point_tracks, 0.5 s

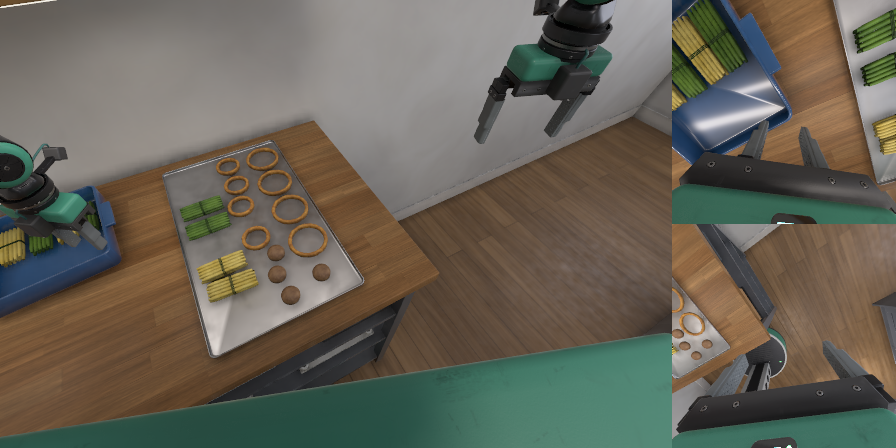R 287 -147 476, 0 61 80, 99 -11 8, 110. L -489 34 590, -1 60 80, 99 10 -7, 45. Base. Camera 587, 0 -60 -80
0: (562.7, 48.6, 0.381)
1: (477.8, 133.1, 0.471)
2: (555.3, 126.2, 0.482)
10: (37.0, 199.3, 0.494)
11: (100.6, 242.0, 0.587)
12: (69.3, 238.5, 0.592)
base: (0.000, 0.000, 0.000)

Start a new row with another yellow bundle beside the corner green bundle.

0: (563.1, 48.7, 0.381)
1: (478.0, 133.1, 0.471)
2: (555.4, 126.3, 0.482)
10: (103.6, 208.8, 0.482)
11: (154.0, 255.7, 0.569)
12: (129.9, 242.3, 0.587)
